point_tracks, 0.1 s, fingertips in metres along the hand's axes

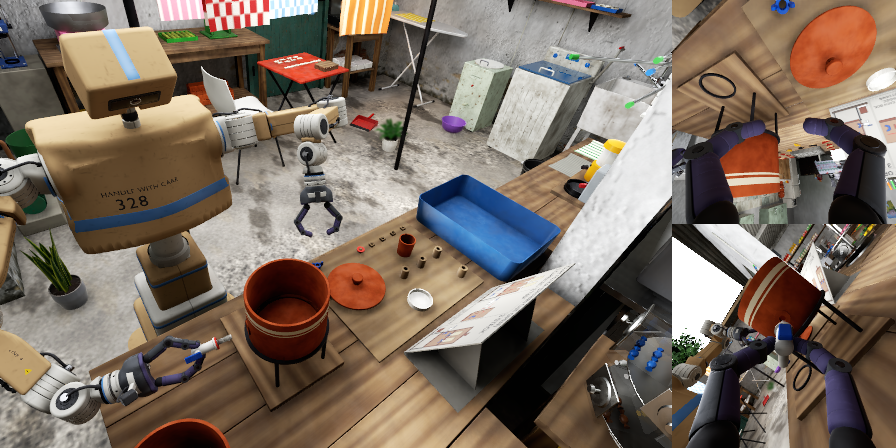R -304 278 779, 90 -33 29, 27 93 24, 14, tips 0 -15 145, 0 15 146. L -47 36 1035, 8 98 19, 98 -11 18, 40, tips 0 29 130, 0 -28 131. Base. Camera 907, 9 -75 -65
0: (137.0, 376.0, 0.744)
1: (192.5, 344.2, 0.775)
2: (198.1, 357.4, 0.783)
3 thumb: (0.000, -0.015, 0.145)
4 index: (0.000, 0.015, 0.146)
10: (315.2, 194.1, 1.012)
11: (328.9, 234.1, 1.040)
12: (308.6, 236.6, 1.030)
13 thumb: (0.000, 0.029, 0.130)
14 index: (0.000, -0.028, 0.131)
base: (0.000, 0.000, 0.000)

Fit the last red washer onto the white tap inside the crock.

0: (136.9, 376.0, 0.744)
1: (193.5, 347.0, 0.776)
2: (196.8, 354.8, 0.781)
3 thumb: (0.000, 0.010, 0.131)
4 index: (0.000, -0.023, 0.122)
10: (320.3, 196.9, 1.038)
11: (336.4, 232.3, 1.085)
12: (319.0, 238.4, 1.061)
